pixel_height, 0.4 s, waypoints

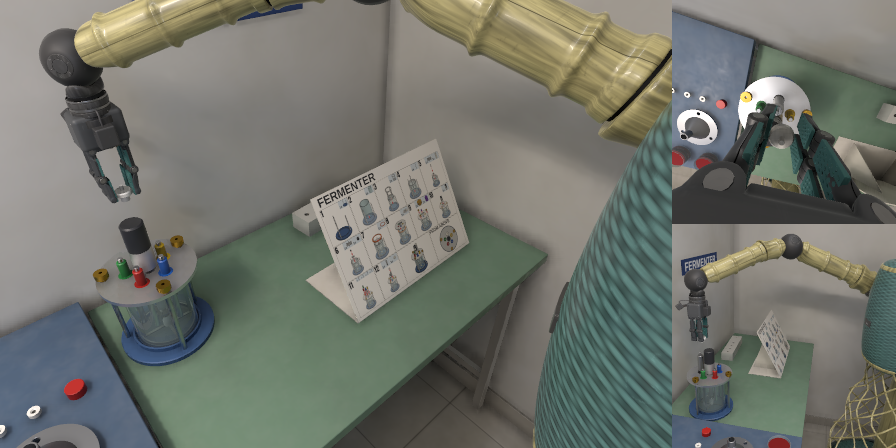R -414 429 715, 1 100 0, 75 -1 66, 30. Base. Camera 784, -1 59 80, 100 2 0

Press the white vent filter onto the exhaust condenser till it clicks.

R116199323500501500470 B500500500
